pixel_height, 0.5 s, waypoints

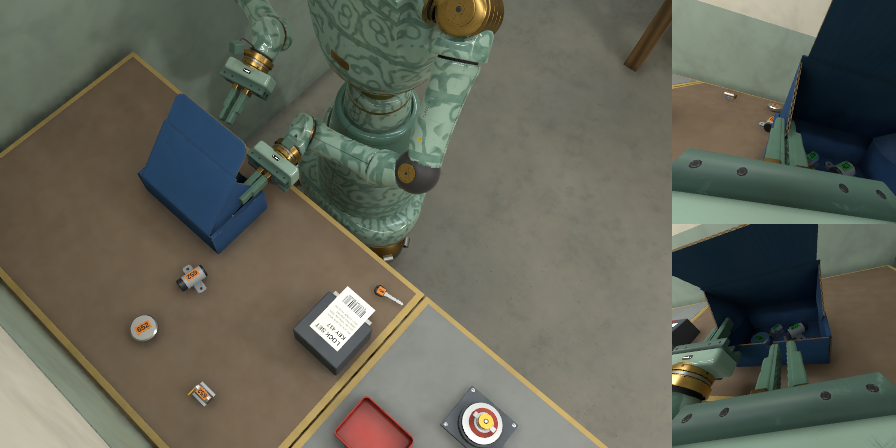R -236 1193 791, -48 35 -80, -85 2 52, 10. L -194 1214 605, -64 -1 -77, -76 -4 64, 2. Base. Camera 1324, 0 91 41, 100 0 0

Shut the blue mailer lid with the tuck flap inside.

R238104231515462490490 L242195109501500500498 B500500500
